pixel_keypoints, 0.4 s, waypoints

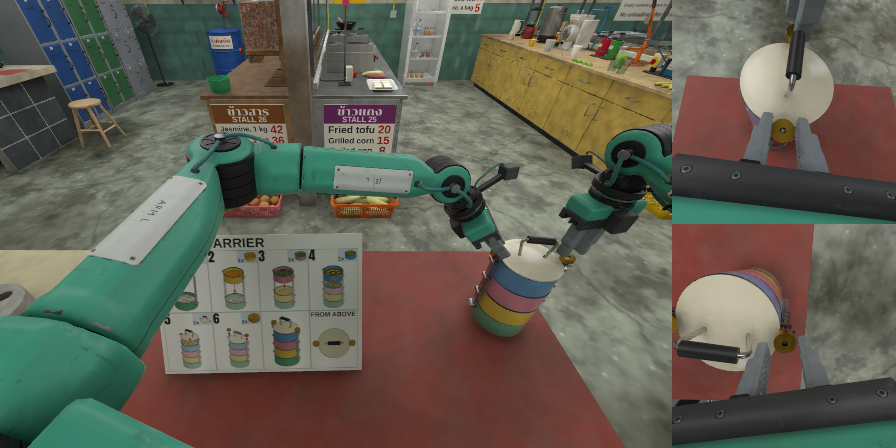R 468 49 569, 0 77 63, 98 -12 15, 30. L 336 47 590, 70 61 38, -14 63 -77, 25. Base. Camera 643, 0 -77 -63

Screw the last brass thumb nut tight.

R772460499735547475734525521 L631478500663538516661528484 B500500500
